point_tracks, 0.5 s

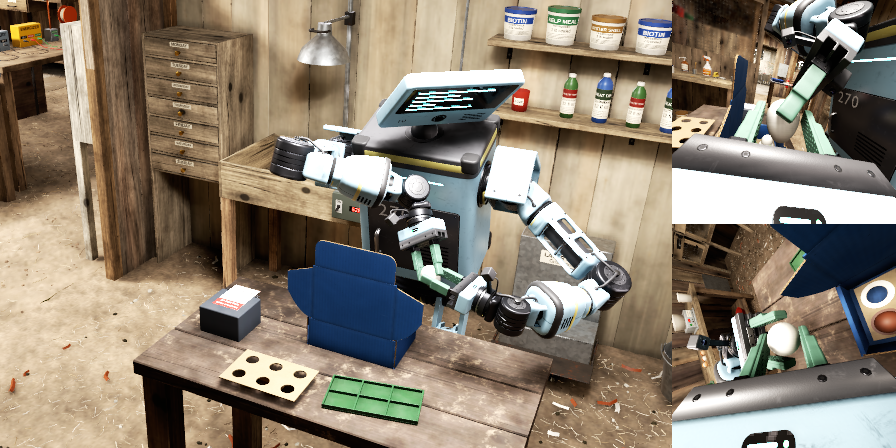R 223 117 1718, 16 94 -31, -70 33 64, 41. L 227 119 1714, -80 -41 43, 57 -32 76, 51. Base. Camera 1032, 4 -91 -40
0: (419.2, 224.9, 1.755)
1: (439.2, 268.8, 1.699)
2: (419.1, 276.2, 1.737)
10: (476.3, 296.8, 1.662)
11: (438.0, 268.1, 1.740)
12: (424.1, 279.2, 1.687)
base: (0.000, 0.000, 0.000)

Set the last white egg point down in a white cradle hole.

0: (418.7, 223.3, 1.756)
1: (438.2, 267.4, 1.701)
2: (418.9, 274.4, 1.738)
10: (479.7, 298.6, 1.659)
11: (441.7, 269.4, 1.739)
12: (426.9, 281.3, 1.681)
